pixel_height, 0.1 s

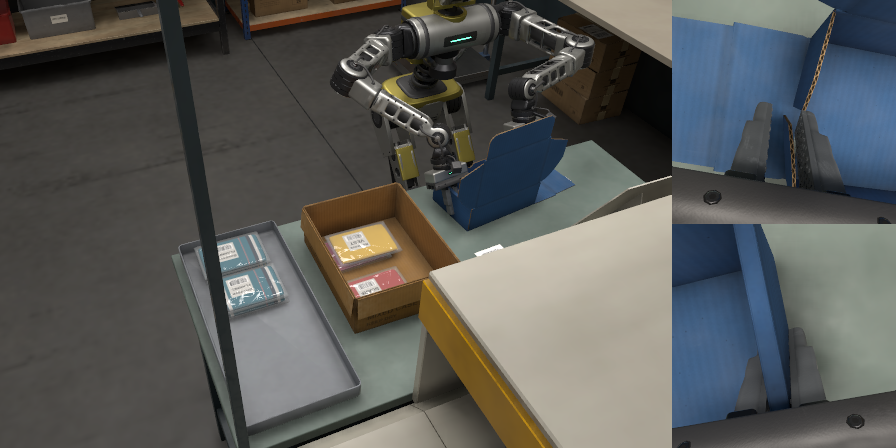R 323 1174 1396, 23 88 -41, -87 0 -49, 9. L 542 1111 1533, 16 93 -32, -89 0 -45, 20. Base. Camera 1200, 0 66 75, 100 0 0

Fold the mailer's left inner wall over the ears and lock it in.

R452211017497500499499 L536152102511498506480 B500500500
